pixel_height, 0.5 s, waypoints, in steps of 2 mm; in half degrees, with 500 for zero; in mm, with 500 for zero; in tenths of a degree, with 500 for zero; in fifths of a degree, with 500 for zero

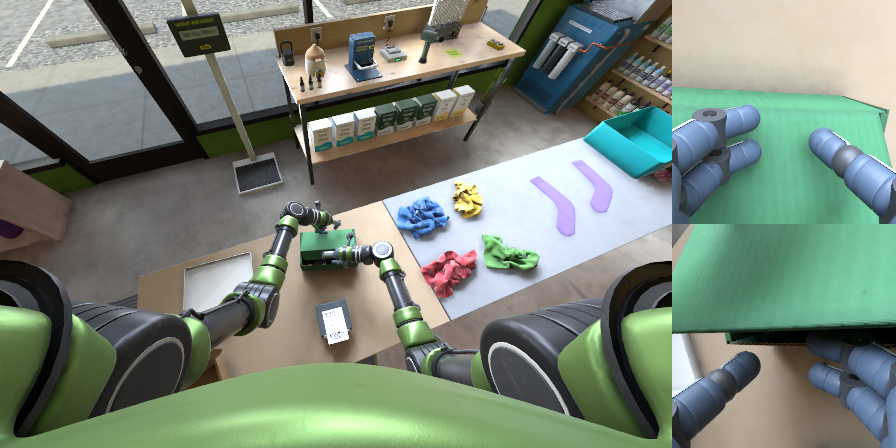R -24 867 338, -56 80 21, 82 57 3, 28, tips 0 -23 146, 12 22 146, -12 22 147. L -27 888 484, 27 94 19, 95 -29 8, 29, tips 0 24 145, 12 -23 146, -12 -21 146. Base. Head 0 60. Camera 1806, 0 87 50, 100 0 0

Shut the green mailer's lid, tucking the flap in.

R329257468500500500502t500500500i500504502m500500500 L329228458499500500501t500500500i500499500m500495501 B500500500
